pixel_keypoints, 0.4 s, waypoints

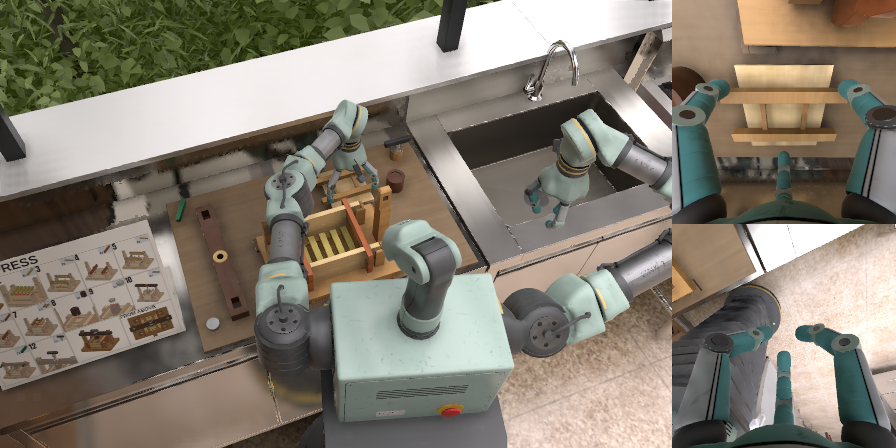R 451 -23 1292, 0 58 82, 84 44 -31, 31, tips 0 -24 146, 20 12 146, -20 11 146. L 31 -114 1651, 0 58 82, -63 63 -45, 130, tips 0 73 146, 63 -36 147, -63 -37 147. Base. Camera 1352, 0 -57 -82

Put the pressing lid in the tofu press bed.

R728429500698474501723491499t500499500i500500500m500500500 L511394502494462503526416501t500500500i500500500m500500500 B500500499
